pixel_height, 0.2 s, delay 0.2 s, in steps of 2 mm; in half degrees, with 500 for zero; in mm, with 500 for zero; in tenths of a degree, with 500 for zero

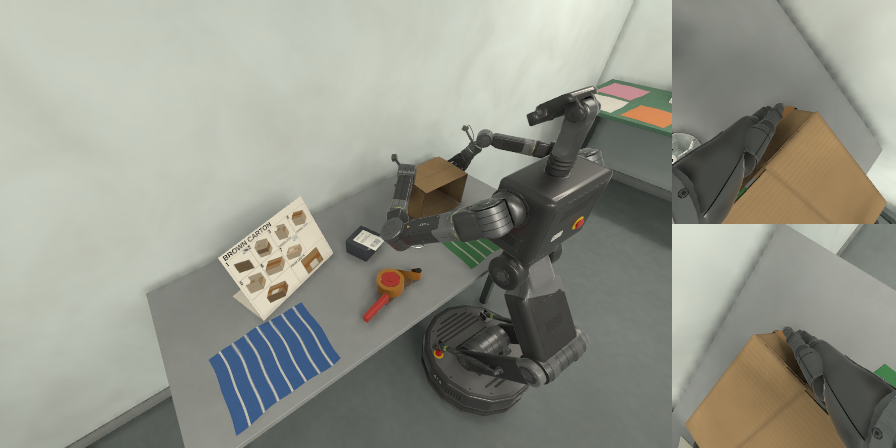R 463 911 1361, -86 41 -29, 20 81 54, 30, tips 57 104 74, 27 143 97, 5 153 102, -18 145 98, -40 123 85. L 295 914 1260, 68 42 61, 58 -81 -8, 28, tips 55 -104 75, 27 -143 97, 4 -150 106, -18 -144 98, -40 -123 85. Base. Camera 1876, -5 67 74, 100 8 0

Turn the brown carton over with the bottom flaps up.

R447171478530501518501t499500500i500500500m500499501l500500500 L415186477531500517500t500500500i500500500m500498496r500500501l500500500
